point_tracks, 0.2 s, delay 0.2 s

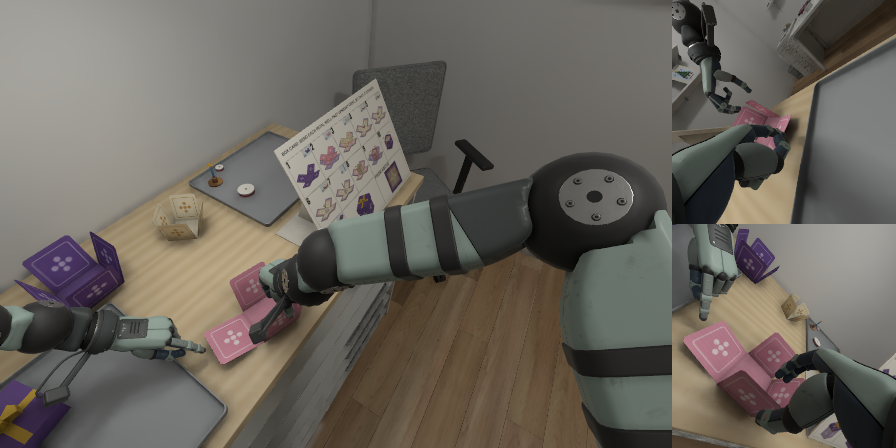R -102 138 577, -1 69 73, -61 -58 54, 44, tips 13 9 105, 20 62 105, 5 69 105, -8 33 55. L -299 235 584, 11 62 78, -96 27 -9, 0, tips 28 -65 79, 24 -92 102, 4 -34 54, -8 -31 50. Base. Camera 611, 0 -70 -72
0: (269.0, 259.1, 0.490)
1: (287.8, 312.4, 0.559)
2: (269.7, 287.1, 0.594)
3: (0.013, 0.009, 0.105)
4: (0.020, 0.062, 0.105)
5: (0.005, 0.069, 0.105)
6: (-0.008, 0.033, 0.055)
10: (132.5, 327.5, 0.491)
11: (166.4, 353.1, 0.583)
12: (177.3, 349.7, 0.585)
13: (0.028, -0.065, 0.079)
14: (0.024, -0.092, 0.102)
15: (0.004, -0.034, 0.054)
16: (-0.008, -0.031, 0.050)
base: (0.000, 0.000, 0.000)

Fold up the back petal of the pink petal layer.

0: (269.7, 262.1, 0.494)
1: (286.2, 311.7, 0.567)
2: (272.1, 292.0, 0.595)
3: (0.013, 0.016, 0.105)
4: (0.020, 0.054, 0.105)
5: (0.005, 0.061, 0.105)
6: (-0.008, 0.034, 0.055)
10: (132.5, 327.5, 0.491)
11: (166.4, 353.1, 0.583)
12: (177.4, 349.7, 0.585)
13: (0.028, -0.065, 0.080)
15: (0.004, -0.033, 0.054)
